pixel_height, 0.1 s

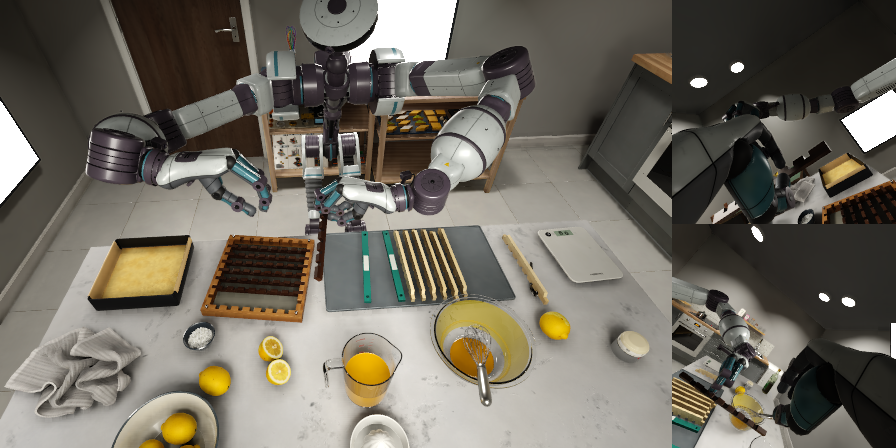R -154 474 548, 62 78 -9, 78 -62 -5, 20, tips 21 38 153, 30 78 154, 6 78 154. L -27 610 655, -71 70 -6, 70 71 9, 2, tips 25 -42 134, 27 -73 135, 9 -56 79. Base. Camera 913, 0 70 72, 100 0 0

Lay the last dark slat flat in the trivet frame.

R259199437505495498501t501499499i500500500m500500500 L323216304500500500498t500493497i501507497m500500500 B500500500
